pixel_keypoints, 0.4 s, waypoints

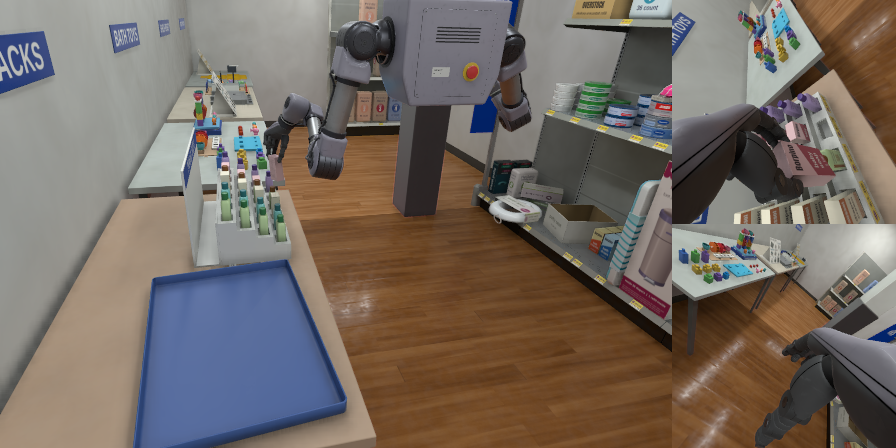R 400 -504 1664, -3 90 44, -27 -43 86, 96, tips 15 -12 123, 26 105 124, 5 106 125, -16 106 122, -40 102 103. L -228 -249 1574, -22 96 17, 55 27 -79, 48, tips 15 -12 124, 23 -75 125, 5 -75 125, -12 -43 55, -28 -40 50. Base. Camera 742, 3 -90 -44

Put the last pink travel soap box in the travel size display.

R603263500606314500592307500 L443362545435408558433402552t502487499i499506499m500507498r500500500l500500500 B500500500
